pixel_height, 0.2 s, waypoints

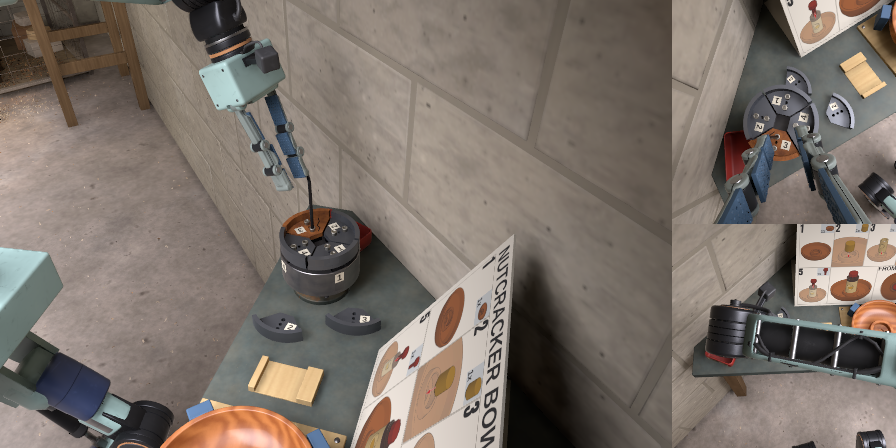R -78 452 693, 36 91 -20, -55 3 -84, 28. Base. Camera 674, -1 62 78, 100 1 0

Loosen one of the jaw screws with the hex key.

R291163232505529507500 B500500500
